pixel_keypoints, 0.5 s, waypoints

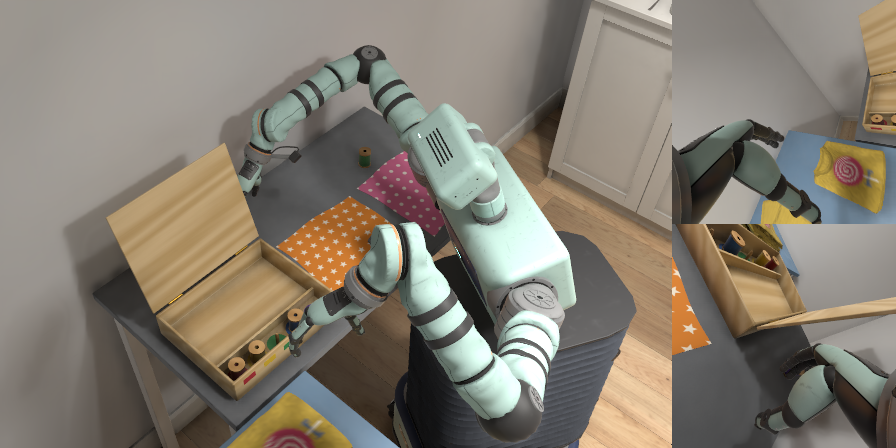R -215 -52 1767, -15 59 80, -52 64 -57, 58, tips 13 4 105, 18 74 105, 3 74 106. L -12 170 1111, 1 69 72, 96 -21 18, 81, tips 13 10 103, 18 -89 104, 3 -90 105. Base. Camera 1332, -1 -69 -72

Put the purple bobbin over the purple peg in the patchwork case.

R369440484371473484358507480t500500500i500500500m500500500 L490594499524657499460681499 B500500500
